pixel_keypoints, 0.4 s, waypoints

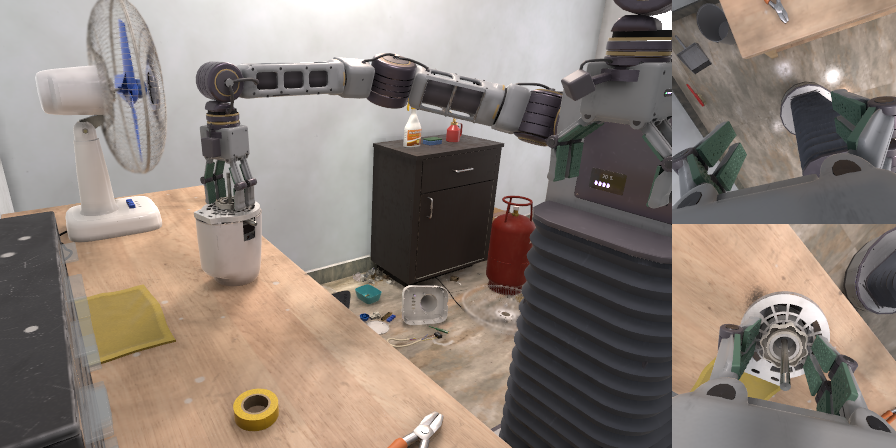R -220 -56 983, 0 94 35, 85 18 -50, 68. L 331 -41 574, 0 93 36, -51 -31 80, 112. Camera 490, 0 -93 -36

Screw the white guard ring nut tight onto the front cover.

R389373499373459474415458524 L791295500722429500828470500
